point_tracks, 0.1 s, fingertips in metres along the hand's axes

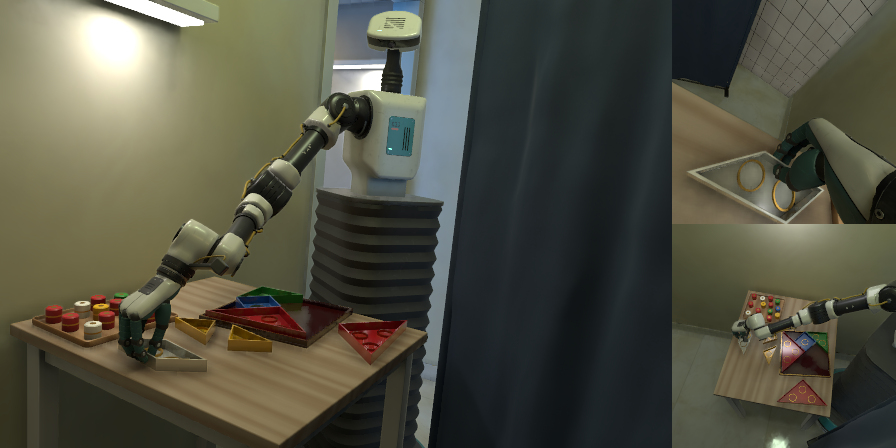R -345 234 905, -10 99 12, -61 4 -79, 2, tips 15 37 124, 24 54 126, 6 53 126, -9 40 66, -21 39 60. Base. Camera 1206, 9 -99 -14
0: (147.5, 287.8, 0.890)
1: (149.6, 350.8, 0.914)
2: (138.4, 353.8, 0.896)
3 thumb: (0.015, 0.037, 0.124)
4 index: (0.024, 0.054, 0.126)
5 middle: (0.006, 0.053, 0.126)
6 ring: (-0.009, 0.040, 0.066)
7 little: (-0.021, 0.039, 0.060)
base: (0.000, 0.000, 0.000)

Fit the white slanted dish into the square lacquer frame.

0: (147.5, 287.3, 0.890)
1: (149.0, 350.4, 0.913)
2: (138.9, 353.1, 0.897)
3 thumb: (0.015, 0.040, 0.124)
4 index: (0.024, 0.051, 0.125)
5 middle: (0.006, 0.054, 0.125)
7 little: (-0.021, 0.039, 0.059)
